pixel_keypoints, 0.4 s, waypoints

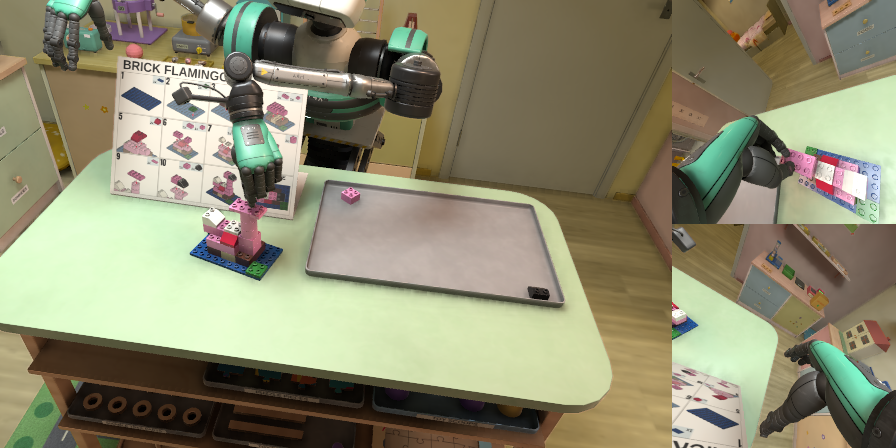R -481 -333 974, -7 77 63, -29 59 -76, 96, tips 15 -12 123, 21 106 124, 4 106 125, -13 107 122, -28 104 102. L -156 -49 908, -6 77 63, -38 -61 70, 0, tips 15 -36 124, 16 -58 126, 6 -44 74, -10 -40 66, -21 -39 60. Base. Camera 1499, 7 -77 -63

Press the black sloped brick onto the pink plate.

R239150500274231500234261500t500500500 L433366486431443497438464477t500518500i499482500m500500500r500500500l500500500 B500500500
